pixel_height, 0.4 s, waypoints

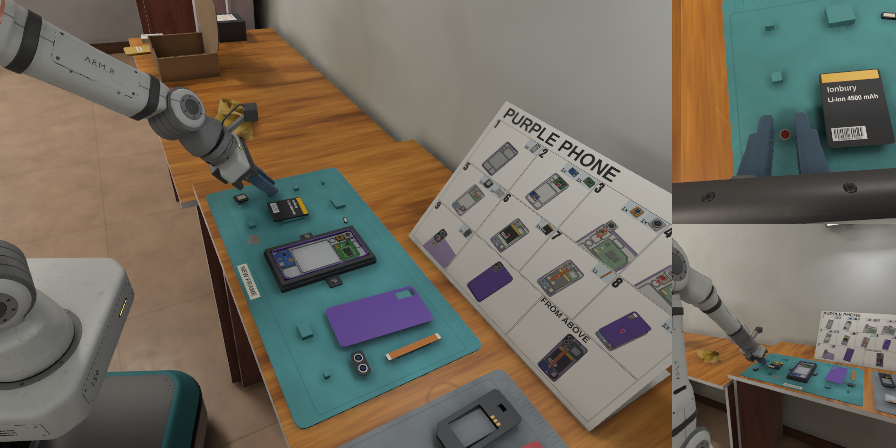R -102 489 665, 60 77 23, 36 0 -93, 17. Base. Camera 513, 4 66 75, 100 -6 0

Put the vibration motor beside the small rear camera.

R268185024500500500495
